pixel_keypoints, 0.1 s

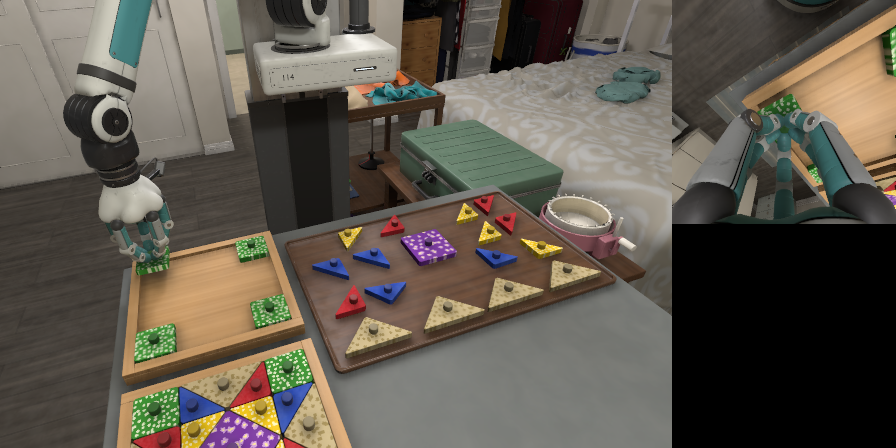R -342 49 753, 4 82 57, 42 51 -75, 10, tips 0 -13 146, 12 -4 147, 8 11 147, -7 11 147, -12 -4 147. Base. Camera 537, -4 -82 -58

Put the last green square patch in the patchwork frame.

R294454500314533495315543505t500505497i492502496m496493496r505495497l508502496 B500500500
